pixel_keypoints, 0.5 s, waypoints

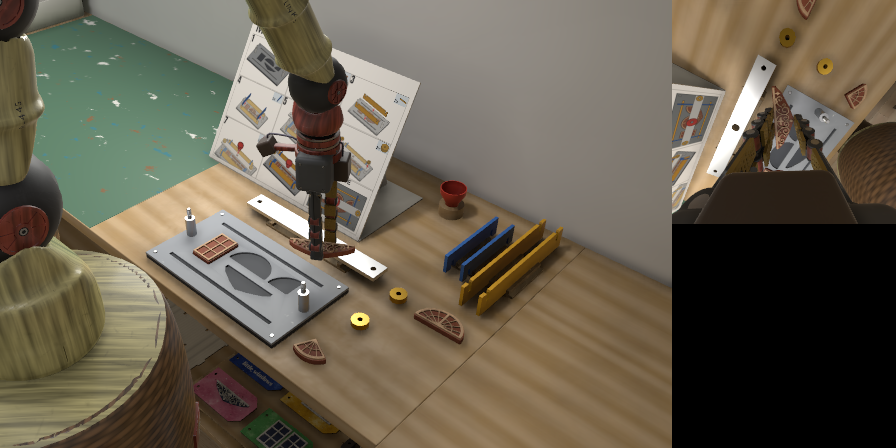R -26 27 1193, 0 80 60, -20 59 -79, 31. Base. Camera 834, 1 -80 -60

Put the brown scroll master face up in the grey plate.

R408465509422545504402566514 B500500500
